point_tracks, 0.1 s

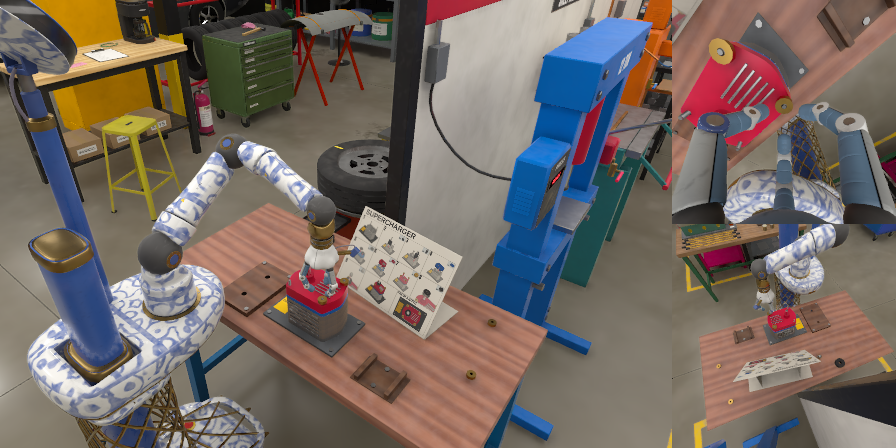R -39 176 1363, -1 83 55, -41 50 -76, 40, tips 0 -28 146, 24 14 146, -24 14 146. Base. Camera 1124, 0 -83 -55
0: (320.9, 251.3, 1.297)
1: (325.8, 279.2, 1.385)
2: (316.6, 292.0, 1.340)
3: (0.000, -0.028, 0.146)
4: (0.024, 0.014, 0.146)
5: (-0.024, 0.014, 0.146)
base: (0.000, 0.000, 0.000)

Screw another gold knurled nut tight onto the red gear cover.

0: (320.9, 251.3, 1.296)
1: (325.8, 279.3, 1.385)
2: (316.6, 292.0, 1.340)
3: (0.000, -0.028, 0.147)
base: (0.000, -0.002, 0.000)
